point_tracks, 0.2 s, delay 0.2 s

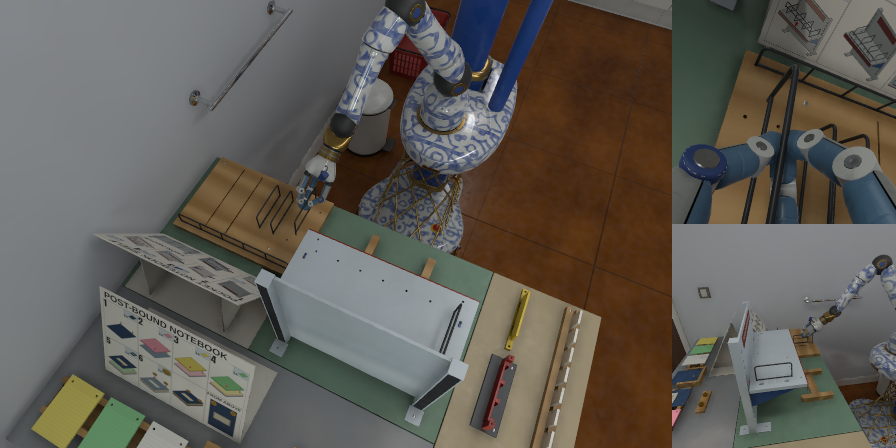R -90 -56 1321, -45 85 27, -81 -51 29, 0, tips 0 -7 146, 5 2 147, -6 3 148. Base. Camera 1264, 1 -48 -88
0: (321.9, 166.1, 1.289)
1: (306.3, 205.1, 1.318)
2: (300.7, 201.6, 1.324)
3: (0.000, -0.007, 0.146)
4: (0.005, 0.002, 0.147)
5: (-0.006, 0.003, 0.148)
base: (0.000, 0.000, 0.000)

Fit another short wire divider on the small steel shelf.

0: (344.6, 160.4, 1.217)
1: (328.3, 202.3, 1.245)
2: (320.8, 197.7, 1.253)
3: (0.000, 0.004, 0.140)
4: (-0.011, -0.006, 0.137)
5: (0.012, -0.007, 0.136)
